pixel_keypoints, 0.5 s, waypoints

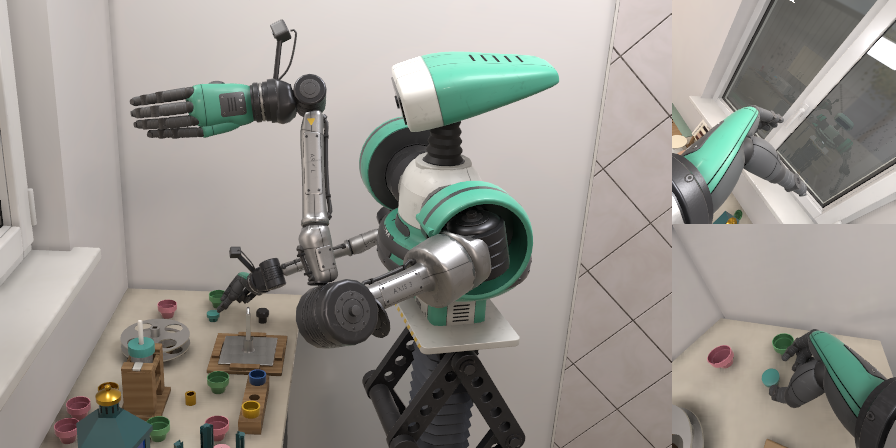R -293 203 2257, -68 67 30, 3 -38 92, 28, tips 15 17 124, 15 76 125, 6 43 75, -10 41 66, -22 39 59. L -260 -186 1333, -83 0 55, 54 -20 82, 96, tips 15 12 123, 21 -106 124, 4 -106 125, -13 -107 122, -28 -104 102. Base. Camera 1108, 3 -92 -38

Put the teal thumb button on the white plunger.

R409586504377638502380623505t500500500m499500500r500500500l500500500 L390308500 B500500500
